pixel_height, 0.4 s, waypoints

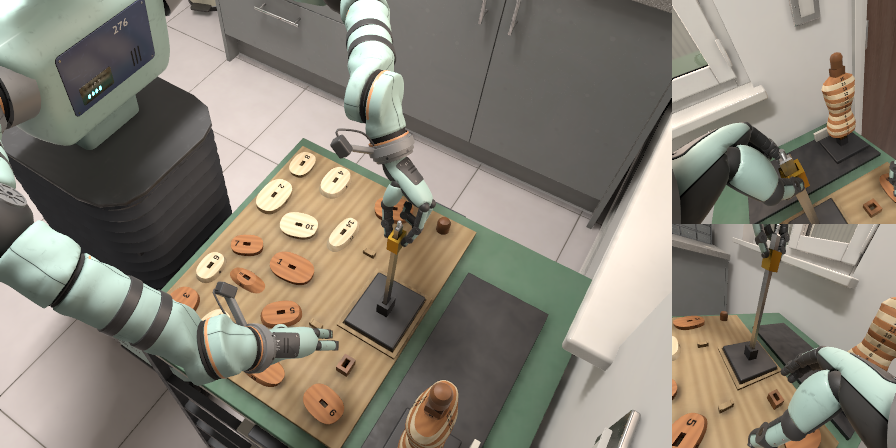R -57 849 384, 3 89 45, 100 0 -5, 68, tips 13 -1 105, 18 79 106, 4 80 105. L 87 722 486, -23 90 -38, -86 0 51, 6, tips 14 -26 104, 14 -51 106, 5 -37 53. Base. Camera 983, 0 82 57, 100 1 0

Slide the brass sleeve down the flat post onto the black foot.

R301336135500500500499t500499500i500501500m500499500 L393266172498505501494t504484495i502516494m500500501 B500499500
